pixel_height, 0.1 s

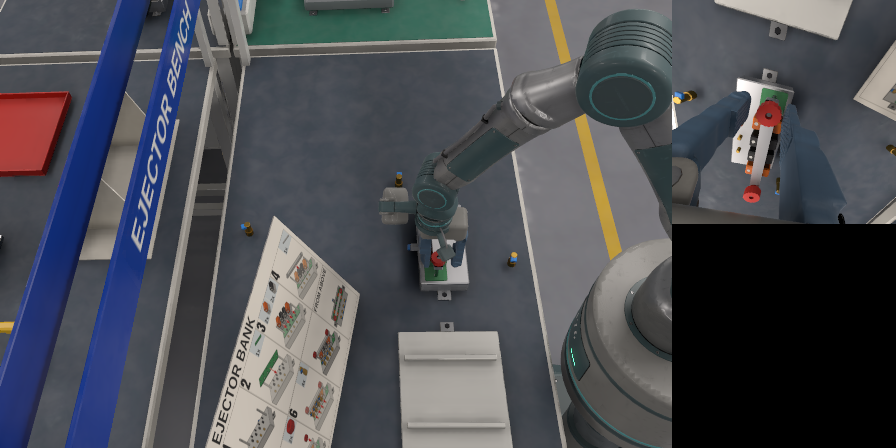R 121 1118 661, 0 100 0, -100 0 7, 42. Base. Camera 1227, -5 83 56, 100 6 0

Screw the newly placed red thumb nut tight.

R430261108500441501500 B500500500
